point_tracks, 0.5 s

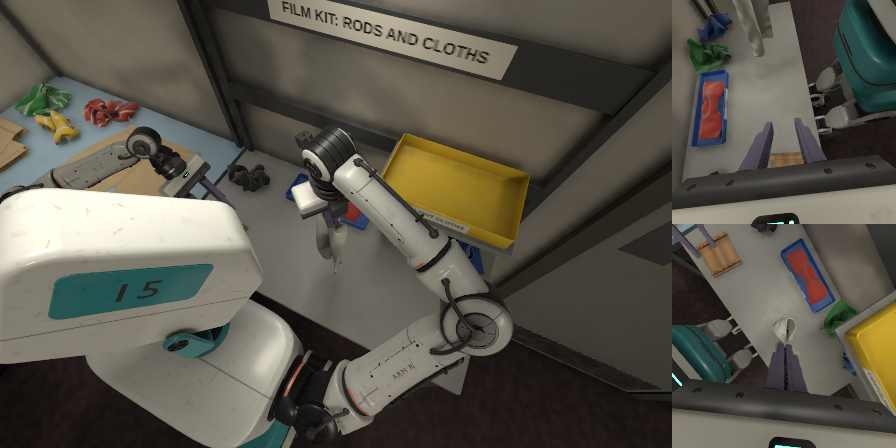R -10 -9 676, 0 35 94, 92 -37 14, 3. L -316 -29 862, 49 62 61, -44 78 -44, 40. Base. Camera 973, -1 -49 -87
0: (329.7, 195.5, 0.564)
1: (325.8, 221.0, 0.674)
2: (335.1, 217.3, 0.678)
10: (190.5, 183.4, 0.789)
11: (217.3, 221.1, 0.849)
12: (229.9, 204.9, 0.875)
base: (0.000, 0.000, 0.000)

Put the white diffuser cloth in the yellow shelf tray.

0: (320.8, 200.0, 0.609)
1: (317.3, 226.1, 0.716)
2: (323.7, 221.0, 0.722)
10: (197.3, 169.1, 0.740)
11: (227.4, 210.6, 0.790)
12: (241.5, 192.4, 0.817)
